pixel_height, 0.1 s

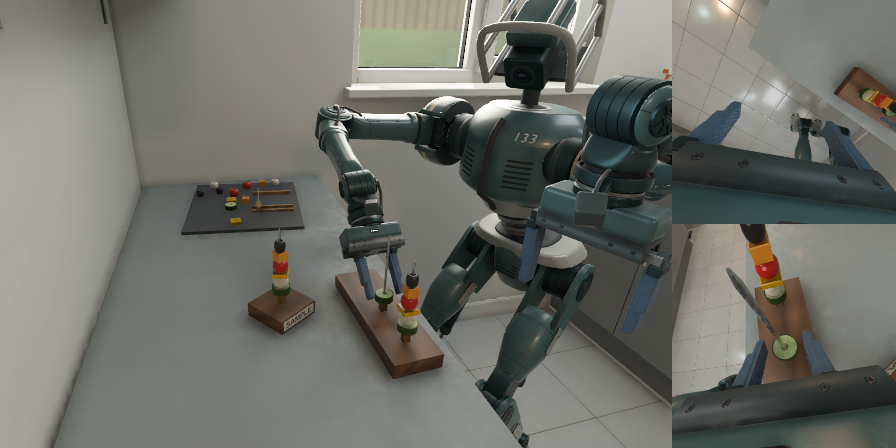R 100 438 660, 24 71 -67, -94 0 -33, 47. L 285 276 417, 0 100 0, -59 0 80, 110. Base. Camera 508, 1 42 91, 100 -3 0

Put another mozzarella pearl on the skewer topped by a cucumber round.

R379270097500501500497 L574293232 B500500500
